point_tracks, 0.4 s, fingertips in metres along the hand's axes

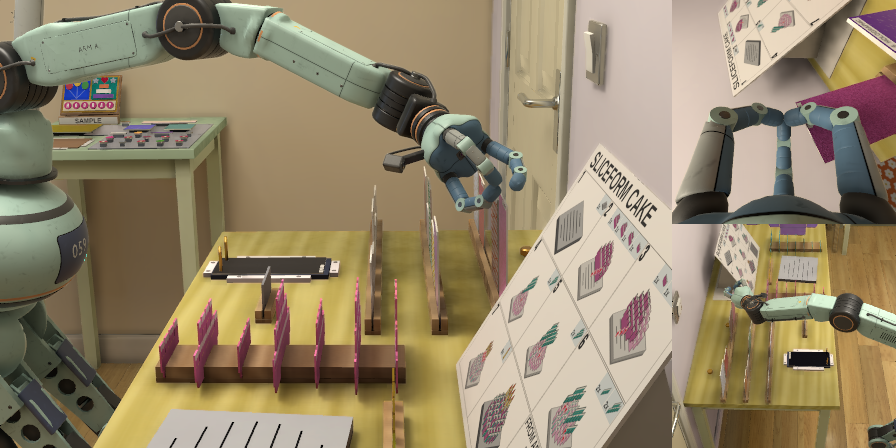R 204 -47 1157, 43 51 -75, 51 55 66, 8, tips 0 -9 133, 8 4 132, -15 9 146. Base. Camera 463, -2 -96 -27
0: (449.9, 142.4, 1.247)
1: (495.7, 178.6, 1.148)
2: (504.6, 191.8, 1.166)
3 thumb: (0.000, -0.009, 0.133)
4 index: (0.008, 0.004, 0.132)
5 middle: (-0.015, 0.009, 0.146)
base: (0.000, 0.000, 0.000)

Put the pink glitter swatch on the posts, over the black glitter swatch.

0: (451.5, 161.3, 1.253)
1: (497.3, 199.1, 1.154)
2: (505.9, 211.7, 1.172)
4 index: (0.008, 0.004, 0.133)
